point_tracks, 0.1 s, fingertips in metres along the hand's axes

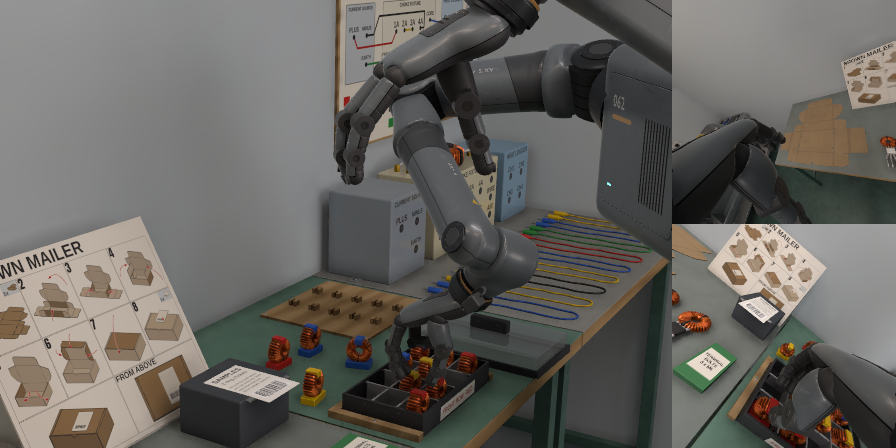R 117 213 1492, -7 96 28, -86 -20 46, 29, tips 17 24 124, 26 69 125, 6 69 125, -13 40 64. L 70 -54 888, -1 96 27, 99 -2 14, 96, tips 17 13 122, 29 -106 123, 6 -107 125, -18 -107 121. Base. Camera 687, 1 -96 -27
0: (423.9, 292.9, 1.458)
1: (431.4, 375.6, 1.480)
2: (400.8, 366.6, 1.503)
3 thumb: (0.017, 0.024, 0.124)
4 index: (0.026, 0.069, 0.125)
5 middle: (0.006, 0.069, 0.125)
6 ring: (-0.013, 0.040, 0.064)
10: (421.3, 18.3, 0.856)
11: (481.8, 159.5, 0.896)
12: (349.4, 161.7, 0.880)
13 thumb: (0.017, 0.013, 0.122)
14 index: (0.029, -0.106, 0.123)
15 middle: (0.006, -0.107, 0.125)
16 ring: (-0.018, -0.107, 0.121)
base: (0.000, 0.000, 0.000)

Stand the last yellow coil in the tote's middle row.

0: (396.0, 278.7, 1.473)
1: (404.2, 360.5, 1.497)
2: (373.9, 352.1, 1.518)
6 ring: (-0.013, 0.040, 0.067)
10: (421.4, 18.2, 0.856)
11: (481.9, 159.3, 0.896)
12: (349.5, 161.5, 0.880)
